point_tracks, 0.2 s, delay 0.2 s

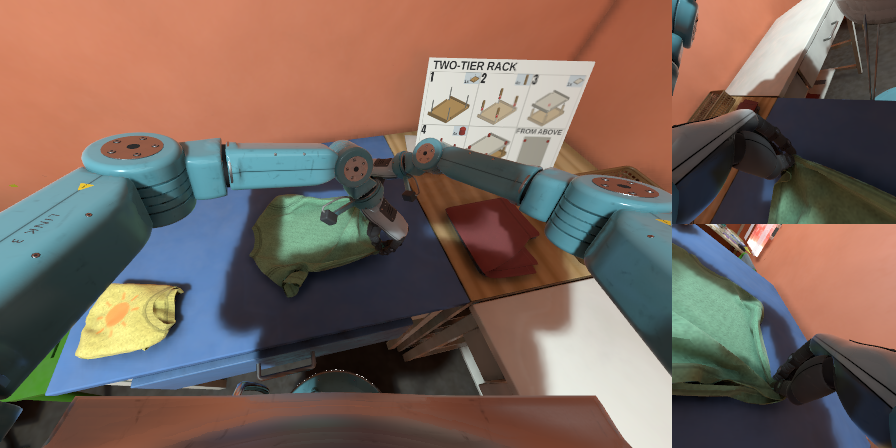R 77 -93 689, -18 48 86, -84 -52 11, 0, tips 14 44 122, 21 51 125, 4 53 125. L 98 51 550, -8 56 83, -94 -32 13, 0, tips 16 -47 122, 23 -56 126, 4 -51 124. Base. Head 0 55. Camera 1315, 0 -57 -82
0: (375.7, 160.5, 0.587)
1: (365.0, 191.9, 0.688)
2: (358.9, 188.3, 0.691)
3: (0.014, 0.044, 0.122)
4: (0.021, 0.051, 0.125)
5: (0.004, 0.053, 0.125)
10: (393.0, 214.2, 0.451)
11: (374.2, 243.9, 0.551)
12: (382.7, 246.8, 0.549)
13: (0.016, -0.047, 0.122)
14: (0.023, -0.056, 0.126)
15: (0.004, -0.051, 0.124)
base: (0.000, 0.000, 0.000)
head: (-0.001, 0.959)

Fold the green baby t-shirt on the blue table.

0: (378.1, 160.4, 0.587)
1: (367.0, 191.8, 0.689)
2: (361.0, 188.2, 0.692)
3: (0.020, 0.072, 0.107)
4: (0.019, 0.030, 0.114)
5: (0.005, 0.042, 0.119)
10: (405.7, 230.4, 0.468)
11: (384.3, 255.2, 0.570)
12: (392.4, 258.6, 0.567)
13: (0.019, -0.070, 0.110)
14: (0.019, -0.034, 0.115)
15: (0.005, -0.043, 0.120)
head: (-0.002, 0.958)
